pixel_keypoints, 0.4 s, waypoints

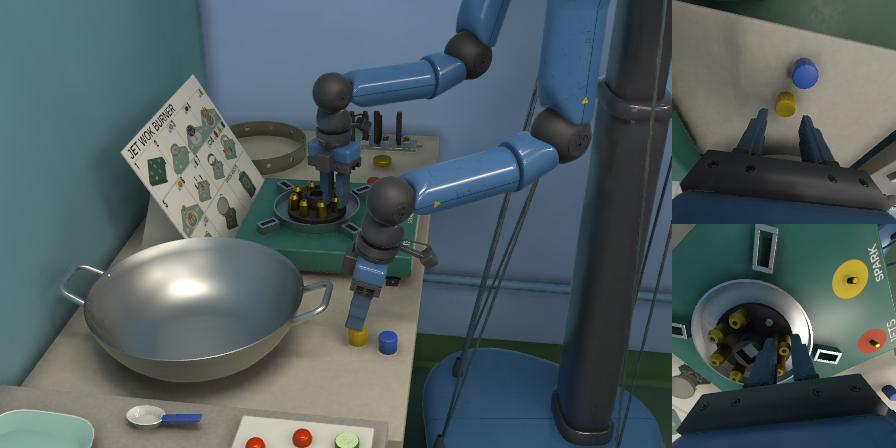R -1 -51 1644, 2 87 49, 85 24 -47, 23. L 36 149 1380, -22 83 51, -16 49 -86, 45. Base. Camera 866, -2 -87 -49

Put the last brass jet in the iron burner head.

R496341509486419510508427508 B500500500
